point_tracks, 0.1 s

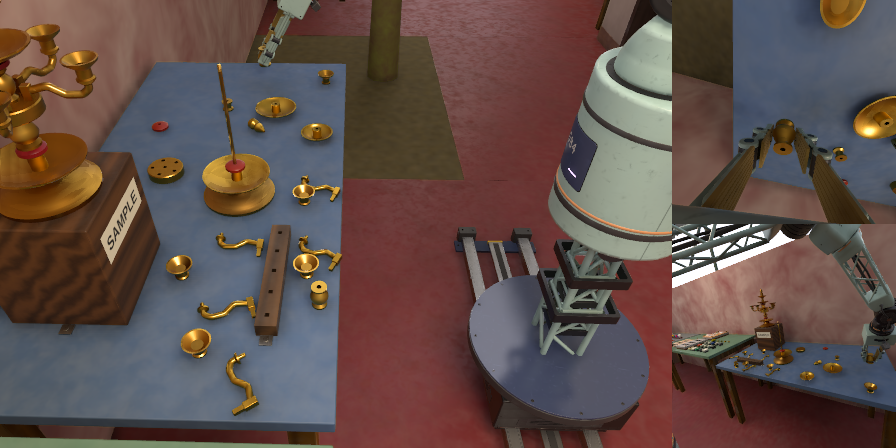R -222 -537 1635, -49 68 54, 12 67 -73, 42. Base. Camera 784, 0 -74 -67
0: (281.3, 19.0, 1.570)
1: (264.4, 48.8, 1.658)
2: (264.9, 57.2, 1.612)
base: (0.000, 0.000, 0.000)

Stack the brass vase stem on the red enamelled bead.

0: (277.5, 12.3, 1.510)
1: (260.4, 45.5, 1.591)
2: (261.9, 52.5, 1.552)
